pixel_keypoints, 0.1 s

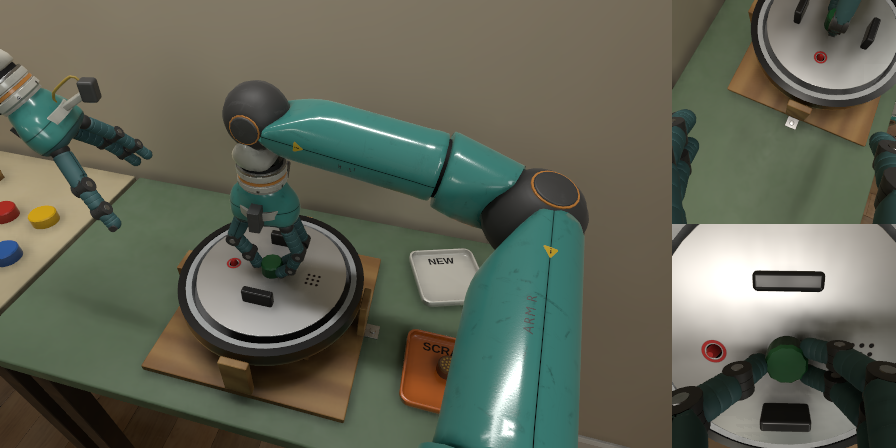R -96 55 607, -5 73 68, 98 15 -10, 22, tips 0 -20 145, 12 20 146, -12 19 146. L -294 -56 580, 49 60 63, 11 68 -73, 126, tips 0 76 146, 12 -74 147, -12 -74 147. Camera 1375, 3 -73 -68

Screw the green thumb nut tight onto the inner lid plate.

R428458500428547505442560493t500518492i500487495m500488495 L210341500t500500500i500501500m500500500
